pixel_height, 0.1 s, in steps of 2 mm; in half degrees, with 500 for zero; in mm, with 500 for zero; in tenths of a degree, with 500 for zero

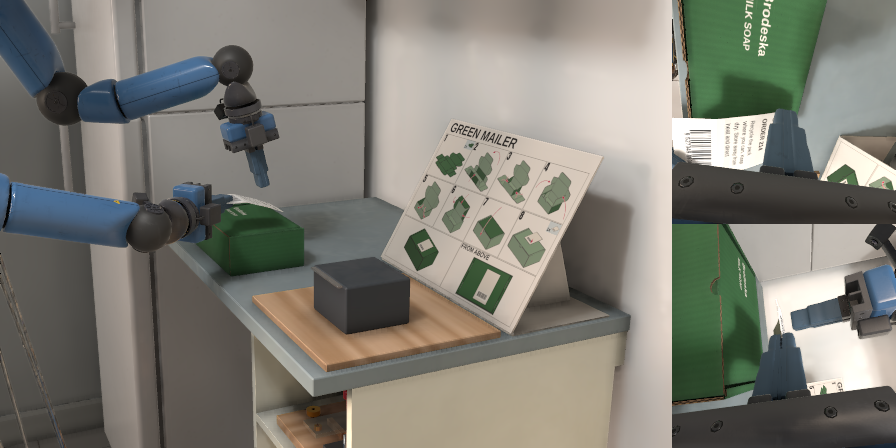R -204 376 1507, 42 3 91, 2 -100 2, 0. L -142 357 1605, 21 97 10, 88 -23 42, 0. Base. Camera 1350, 0 27 96, 100 0 0

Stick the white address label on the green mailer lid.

R222199483500500504499 L267179496499500501500 B500500500
